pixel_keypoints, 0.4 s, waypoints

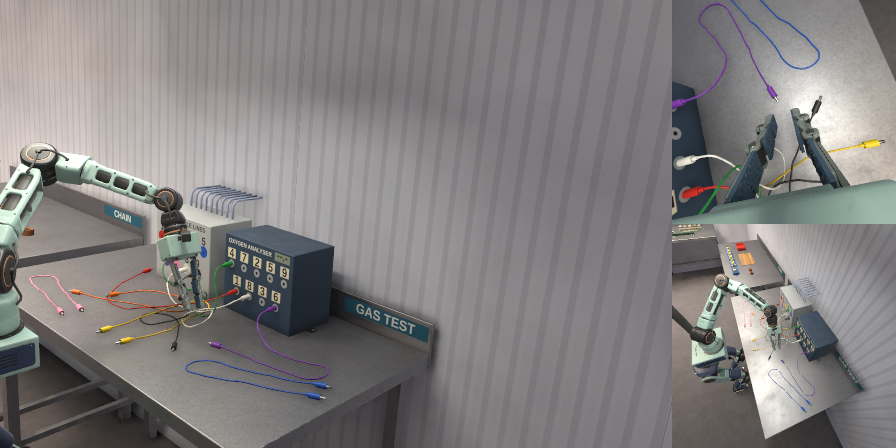R -383 207 1643, 25 96 -8, -69 12 -71, 26. Base. Camera 741, 8 -97 -24

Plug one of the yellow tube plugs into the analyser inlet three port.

R336553502340620480322618498 B500500500
